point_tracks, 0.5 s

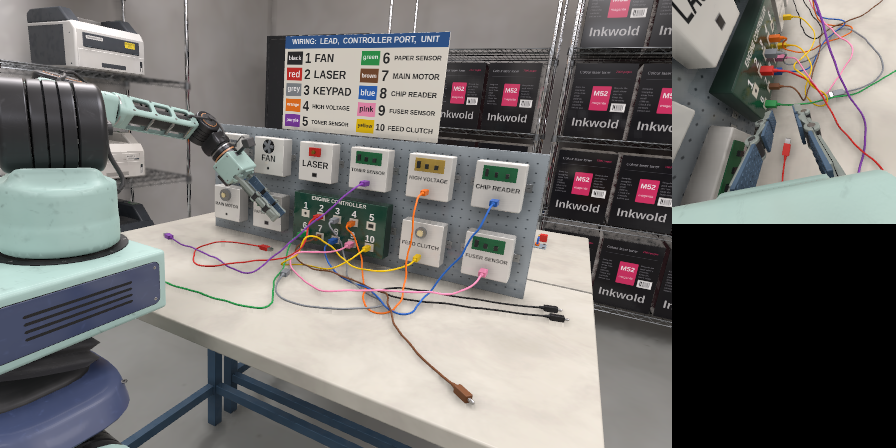R -160 -34 1119, 66 75 5, -19 23 -95, 33. Base. Camera 369, 7 -97 -24
0: (242.6, 174.9, 1.113)
1: (276.7, 207.8, 1.144)
2: (269.9, 211.9, 1.094)
base: (0.000, 0.000, 0.000)

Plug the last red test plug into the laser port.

0: (235.2, 189.8, 1.168)
1: (266.8, 222.5, 1.185)
2: (256.7, 226.8, 1.137)
